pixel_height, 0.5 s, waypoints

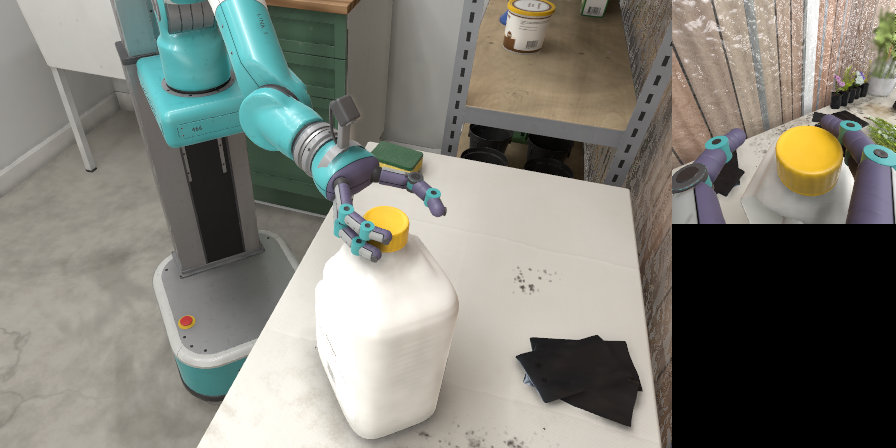R 70 340 391, 63 11 -77, -77 0 -63, 67, tips 0 -40 122, 10 37 123, -10 47 123. Camera 606, 0 66 75, 100 0 0

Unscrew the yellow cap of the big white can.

R406221266500501500538t500476501i500526499m500517500
